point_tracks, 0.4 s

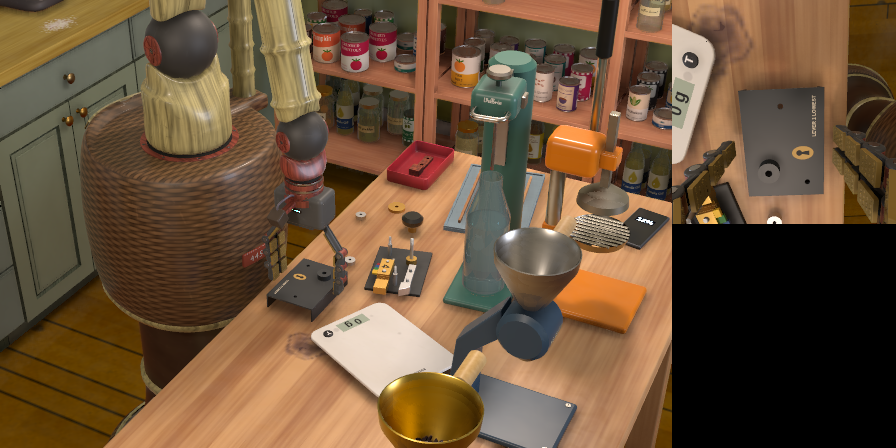R -49 93 1878, 2 85 53, -87 -24 42, 108. Camera 1116, -1 -85 -53
0: (304.4, 218.0, 1.814)
1: (339.1, 287.3, 1.851)
2: (275.0, 267.6, 1.904)

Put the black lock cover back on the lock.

0: (304.3, 224.0, 1.821)
1: (339.0, 292.9, 1.858)
2: (275.1, 273.3, 1.912)
